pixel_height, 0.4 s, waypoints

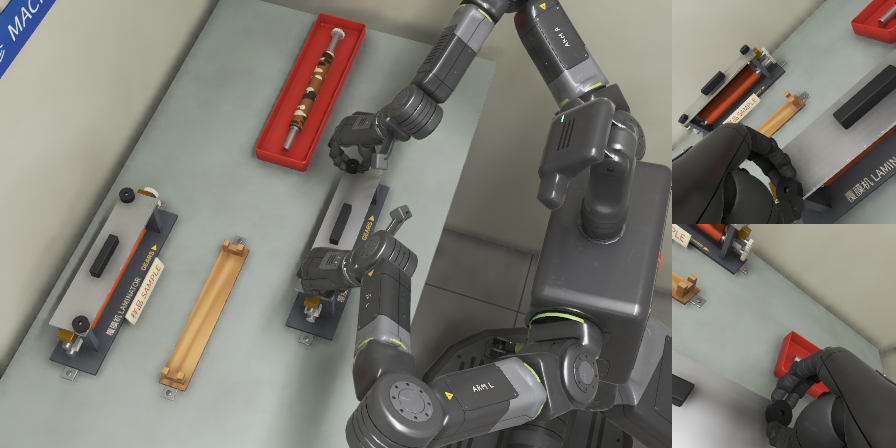R 46 1340 947, 1 100 0, -90 1 44, 18, tips 15 31 124, 24 63 125, 6 65 125, -10 40 62, -21 40 56. L 2 1339 691, 1 100 -1, 90 -1 -44, 18, tips 18 -31 124, 23 -63 125, 5 -65 125, -10 -40 61, -21 -40 55. Base. Camera 1456, 1 85 52, 100 -1 0

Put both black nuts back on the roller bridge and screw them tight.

R351163117501577500484t504528488i498485495m500485494r500500496l500500497 L328286118502577500485t497479492i499511496m501513494r500500497l500499497 B500500500
